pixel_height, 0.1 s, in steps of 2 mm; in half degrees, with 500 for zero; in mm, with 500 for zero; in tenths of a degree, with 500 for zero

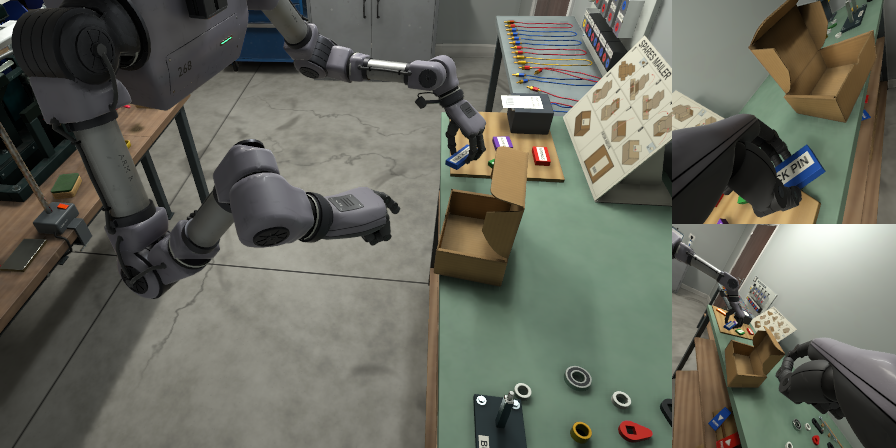R 25 523 543, 29 94 18, 79 -34 51, 0, tips 33 78 94, 26 110 121, 5 40 64, -11 38 59, -27 37 54. L 295 735 1066, 2 100 0, -68 2 73, 34, tips 15 -21 124, 22 -69 126, 5 -69 125, -12 -43 55, -28 -40 51. Base. Camera 1660, -4 67 74, 100 5 0

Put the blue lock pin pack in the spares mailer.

Rt500500500i500500500m500500500r500500500l500500500 L459162467500506500485t501487497i500506499m500506498r500501501l500501501 B500500500
